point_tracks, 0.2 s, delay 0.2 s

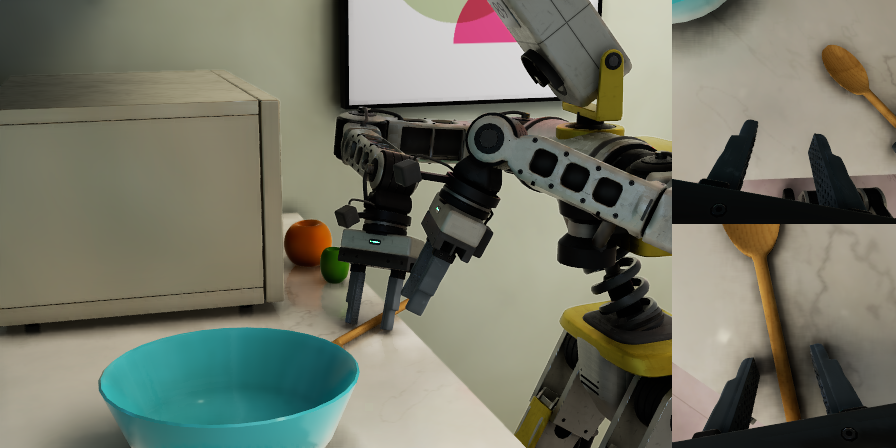R 48 133 1375, -17 98 -8, -86 -11 50, 46. L 94 86 1166, -44 87 20, -3 -23 97, 46. Camera 465, -1 -97 -23
0: (383.1, 234.0, 1.384)
1: (389.5, 321.1, 1.358)
2: (348.7, 313.8, 1.391)
10: (460.8, 207.3, 1.143)
11: (410.7, 286.9, 1.198)
12: (416.8, 303.7, 1.134)

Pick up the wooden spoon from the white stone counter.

0: (383.1, 233.9, 1.384)
1: (375.2, 318.4, 1.369)
2: (362.8, 316.2, 1.379)
